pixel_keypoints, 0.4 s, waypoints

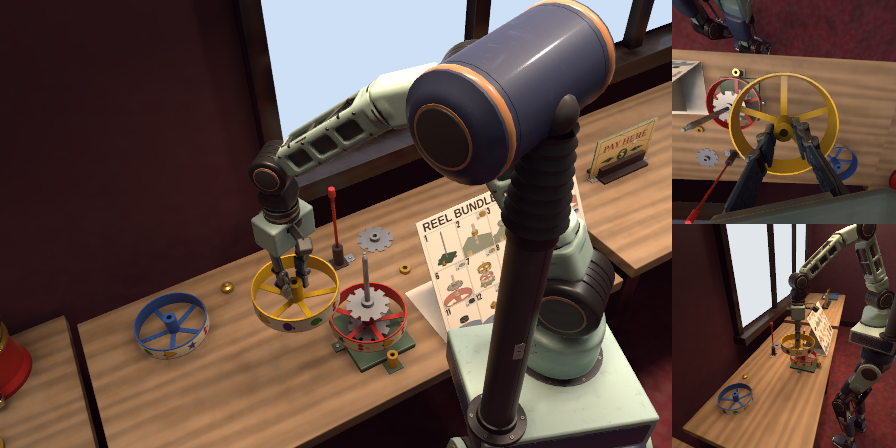R -81 113 1204, 7 73 68, -70 52 -49, 29. Base. Camera 1166, -7 -73 -68

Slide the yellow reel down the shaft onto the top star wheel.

R462483484471547481467558490 B500500500
